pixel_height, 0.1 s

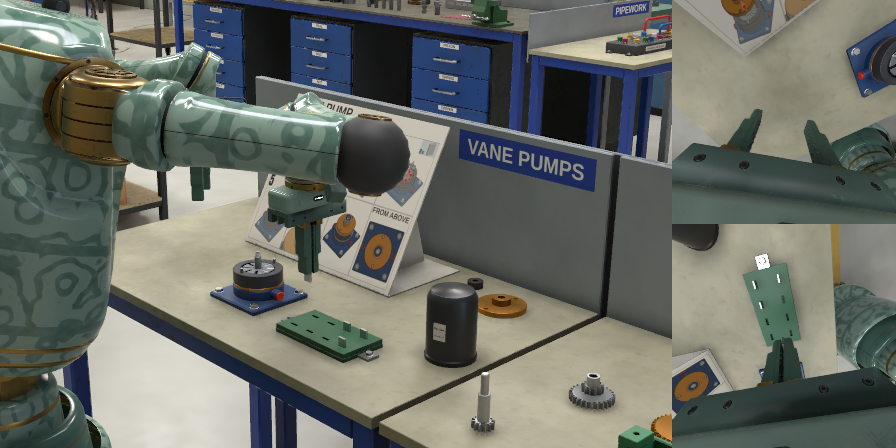R -40 547 1462, 1 100 0, -74 0 -67, 2. L -236 528 1793, 0 100 0, -4 0 -100, 60. Base. Camera 659, 0 31 95, 100 0 0

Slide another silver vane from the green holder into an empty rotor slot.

R290246123500500500498 L200187131 B500500500
